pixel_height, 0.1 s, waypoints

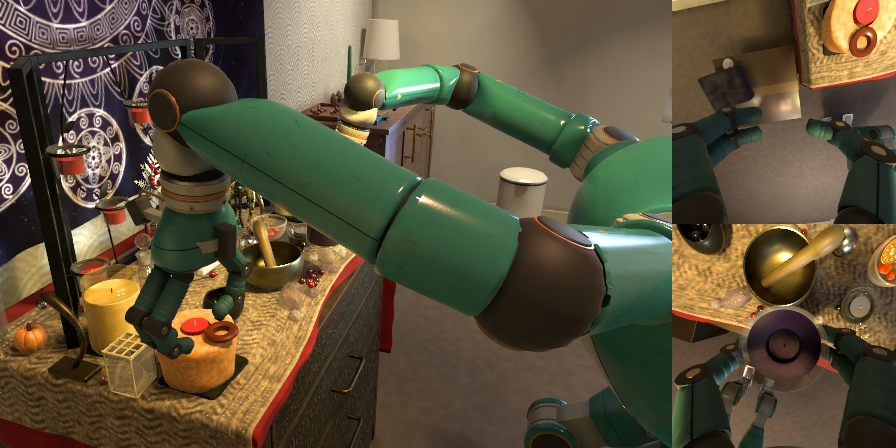R -14 378 955, -28 96 -2, -9 -1 100, 71, tips 0 -45 145, 12 43 145, -12 43 145. L -135 315 462, -8 100 6, 52 -1 86, 43, tips 0 31 130, 12 -29 131, -12 -30 131. Camera 517, 0 39 92, 100 -1 0

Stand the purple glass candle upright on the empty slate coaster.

R339198131500500499486t500522497i500483497m500483497 L199330202501500502499t500500500i500500500m500501500
